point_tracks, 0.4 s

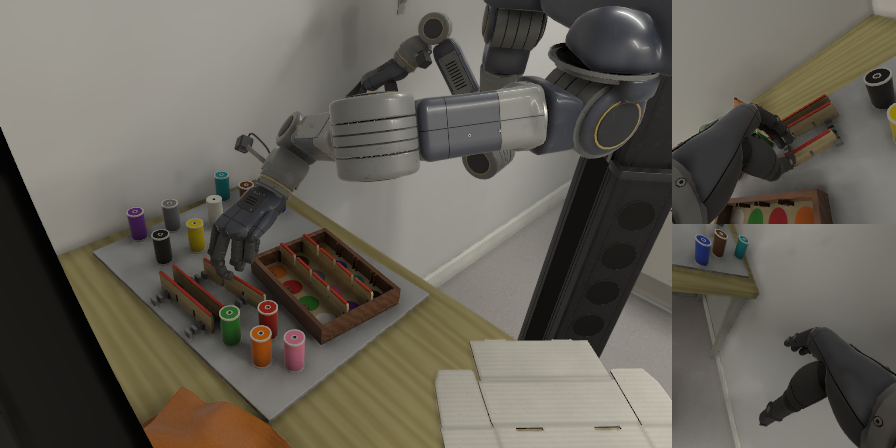R 90 -250 1269, -5 82 57, -100 -7 1, 96, tips 15 -12 123, 21 106 124, 4 106 125, -13 107 122, -28 104 102. L -167 69 872, -17 89 42, 59 -25 77, 14, tips 15 -32 124, 24 -61 125, 6 -61 125, -10 -40 66, -21 -39 60. Base. Camera 627, 5 -82 -57
0: (378.2, 66.2, 1.200)
1: (398.2, 118.2, 1.268)
2: (348.9, 115.1, 1.270)
3: (0.015, -0.012, 0.123)
4: (0.021, 0.106, 0.124)
5: (0.004, 0.106, 0.125)
6: (-0.013, 0.107, 0.122)
7: (-0.028, 0.104, 0.102)
10: (238.8, 198.1, 0.822)
11: (239.0, 262.6, 0.885)
12: (223.6, 269.1, 0.859)
13: (0.015, -0.032, 0.124)
14: (0.024, -0.061, 0.125)
15: (0.006, -0.061, 0.125)
16: (-0.010, -0.040, 0.066)
17: (-0.021, -0.039, 0.060)
base: (0.000, 0.000, 0.000)

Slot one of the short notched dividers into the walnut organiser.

0: (378.3, 66.3, 1.201)
1: (398.2, 118.2, 1.268)
2: (348.9, 115.1, 1.270)
10: (239.7, 205.6, 0.829)
11: (238.2, 269.8, 0.889)
12: (226.4, 275.0, 0.869)
13: (0.015, -0.035, 0.124)
14: (0.024, -0.057, 0.125)
15: (0.006, -0.056, 0.125)
